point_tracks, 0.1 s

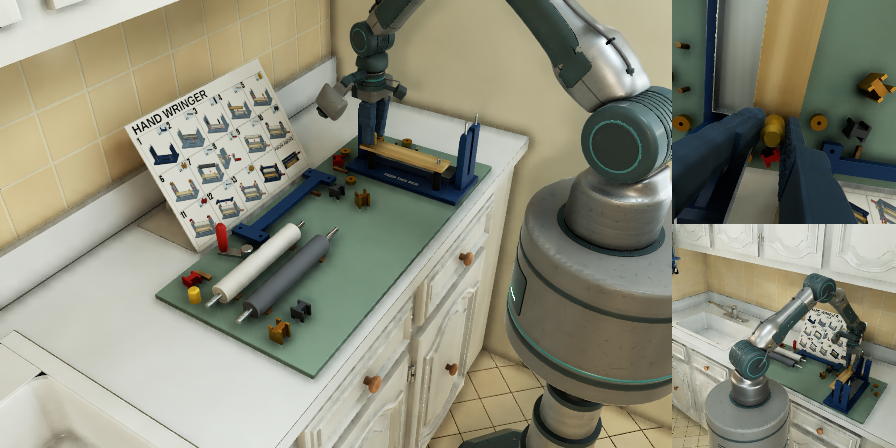R 81 -208 1514, 1 81 59, -63 46 -63, 20. Base. Camera 852, -2 -80 -60
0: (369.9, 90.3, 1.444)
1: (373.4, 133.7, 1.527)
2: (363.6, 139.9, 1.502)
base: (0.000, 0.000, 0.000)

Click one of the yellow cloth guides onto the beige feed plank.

0: (370.1, 90.4, 1.444)
1: (374.8, 133.0, 1.530)
2: (362.6, 140.8, 1.498)
